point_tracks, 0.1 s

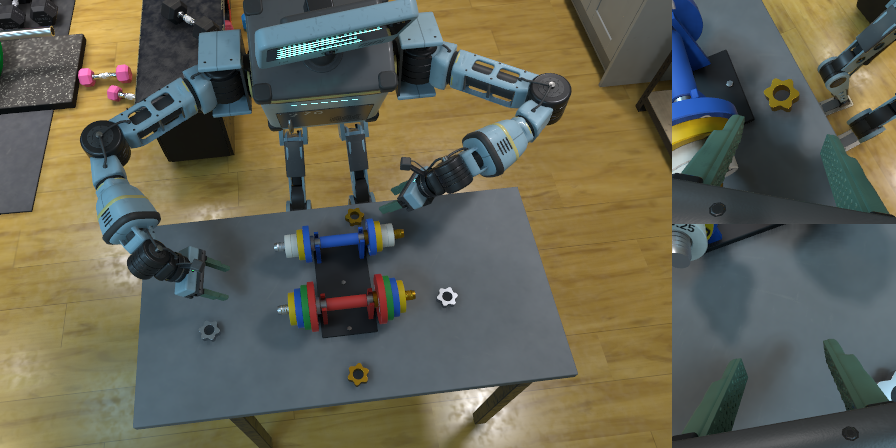R -280 145 1386, 67 32 67, 4 89 -46, 66. L 141 -63 1438, -62 25 74, 46 -65 60, 66. Base. Camera 2151, -2 -49 -87
0: (181.0, 268.7, 1.305)
1: (223.1, 265.4, 1.405)
2: (221.3, 297.9, 1.366)
10: (424.1, 184.7, 1.349)
11: (396.2, 188.4, 1.464)
12: (382.8, 209.4, 1.412)
base: (0.000, 0.000, 0.000)

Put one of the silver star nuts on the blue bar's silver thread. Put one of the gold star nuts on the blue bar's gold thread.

0: (178.5, 272.7, 1.289)
1: (216.9, 271.3, 1.398)
2: (214.4, 304.1, 1.358)
10: (411.6, 181.1, 1.348)
11: (390.8, 188.0, 1.470)
12: (374.3, 207.7, 1.420)
